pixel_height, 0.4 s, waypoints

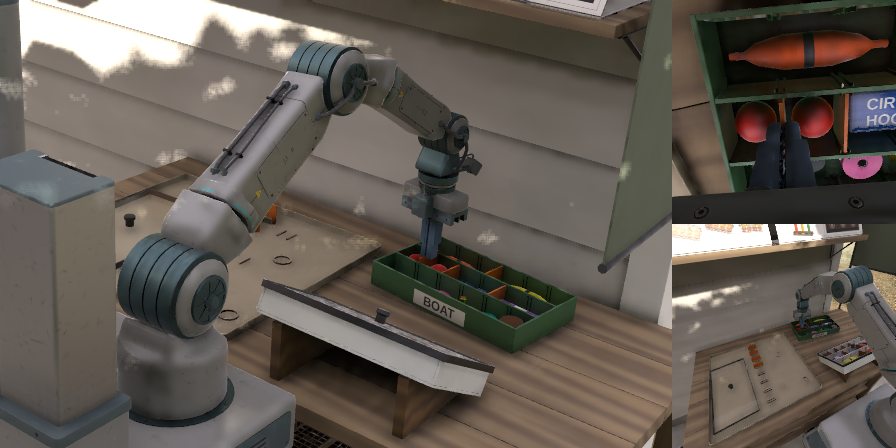R 225 833 1765, 0 100 0, 72 0 -70, 2. Base. Camera 895, 3 41 91, 100 -7 0

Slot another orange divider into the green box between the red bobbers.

R428253054500500500498 B500500500
